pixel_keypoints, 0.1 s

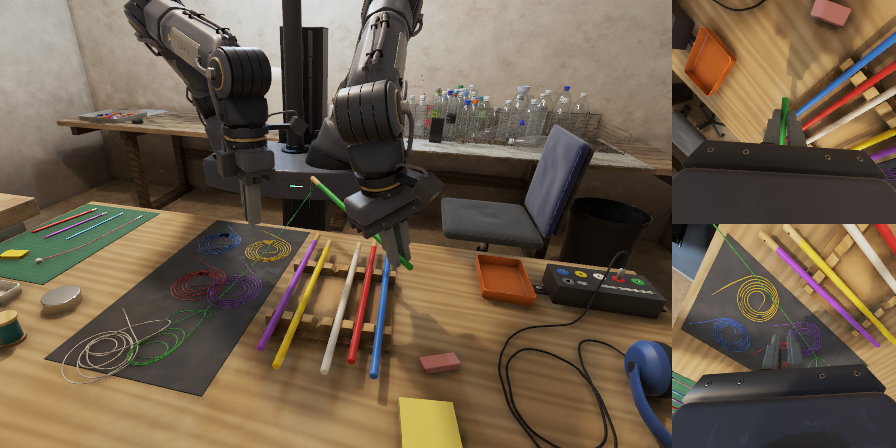R -142 -15 619, -3 90 43, 54 38 -75, 8. L 96 48 559, 25 81 52, -85 45 -28, 9. Camera 368, 2 -90 -44

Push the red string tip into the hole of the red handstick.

R401383506407480511410492501 L531445480537558470552550465
